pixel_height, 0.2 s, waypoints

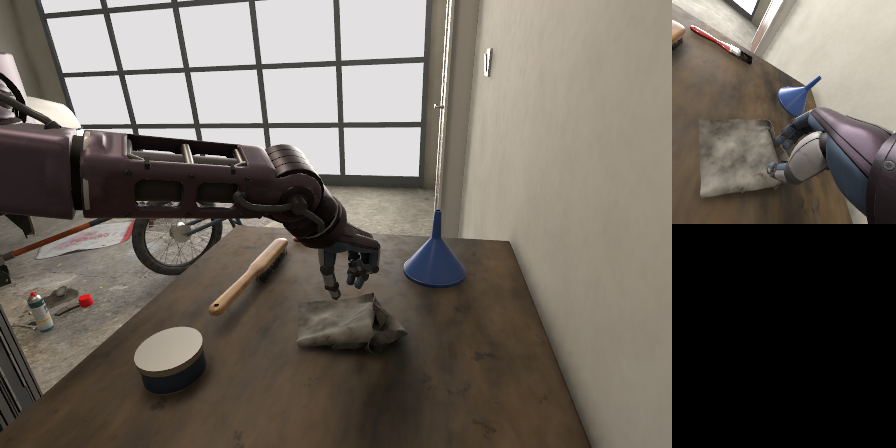R 1 292 458, 0 100 0, 68 0 74, 26, tips 13 20 104, 20 58 106, 5 59 105, -8 34 55, -18 33 50. Camera 381, -2 40 92, 100 4 0

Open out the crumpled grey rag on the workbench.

R353278076500478500500t500500500i500499500m500499500r500500500l500500500
